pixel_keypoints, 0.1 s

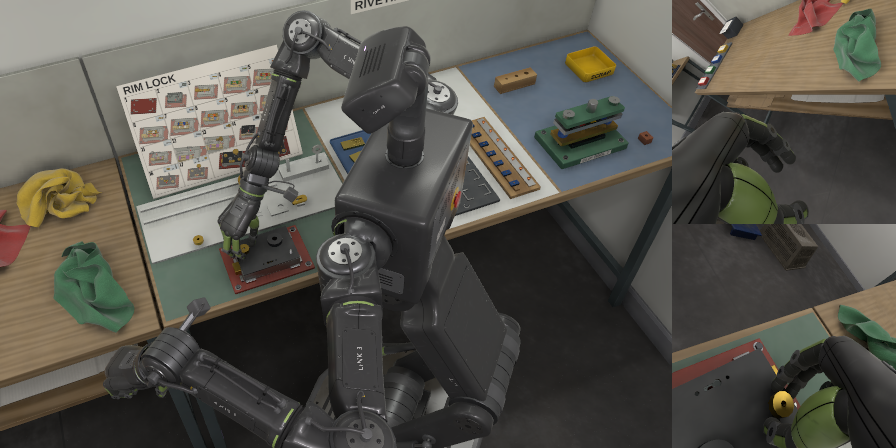R -214 55 1660, 3 64 77, -63 61 -49, 25, tips 15 28 124, 24 67 125, 6 69 125, -10 40 66, -21 39 59. L -320 272 1180, 2 64 77, 92 29 -27, 36, tips 15 -21 125, 24 -72 126, 6 -72 126, -10 -40 66, -22 -39 60. Base. Camera 2169, -2 -65 -76

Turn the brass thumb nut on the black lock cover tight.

R402484500414526499404541500t500504500i500497500m500502500r500499499l500501501 L294686499326748499296730500i500500500m500500500r500500500l500500500 B500500500
